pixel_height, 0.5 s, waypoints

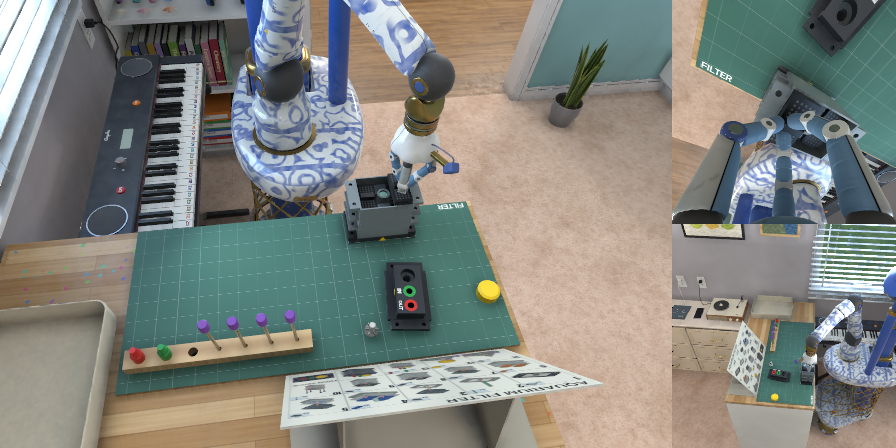R 157 718 636, -2 100 -1, -99 -2 -14, 6, tips 0 -8 145, 12 6 145, -10 6 145. Base. Camera 873, 2 81 59, 100 -2 0

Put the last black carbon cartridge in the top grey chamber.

R405183148500500500494t500508495i478494487m522495487 B500500500
